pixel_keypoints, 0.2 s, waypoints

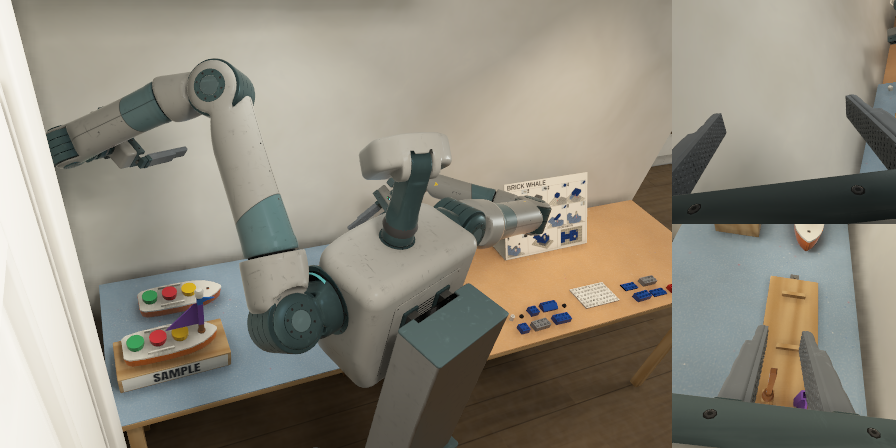R 60 25 1709, -77 62 17, -35 -63 69, 34. L -410 -220 1270, 45 -27 85, 67 73 -13, 128. Camera 1317, 11 -77 -63

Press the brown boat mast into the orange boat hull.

R555490523530534523524517522 L287370500346393500307327500
